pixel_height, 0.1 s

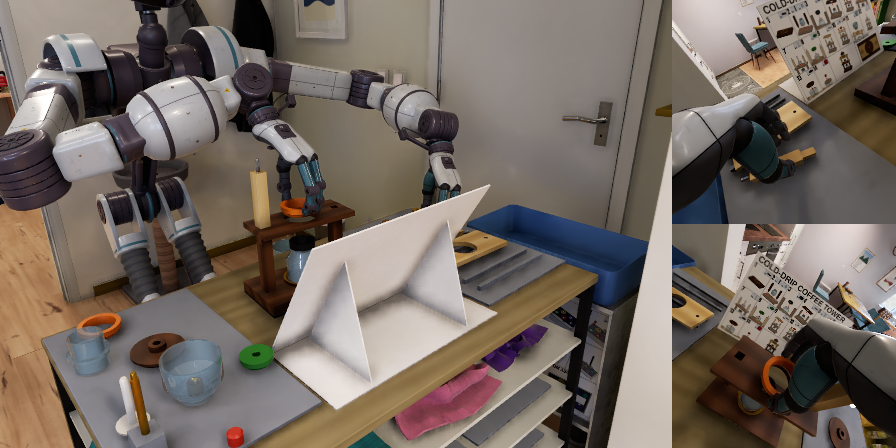R -90 374 1057, 1 100 -1, 64 -2 -77, 72, tips 21 11 153, 30 104 154, 6 103 154. L 229 511 1268, -24 97 -9, -37 0 93, 36, tips 21 -30 153, 33 -86 154, 9 -86 154. Base. Camera 588, -1 38 93, 100 3 0

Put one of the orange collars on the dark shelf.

R298200210500500499485t501517499i500486499m500496499 L432218076500500500499t500501500i500500500m500500501 B500500500
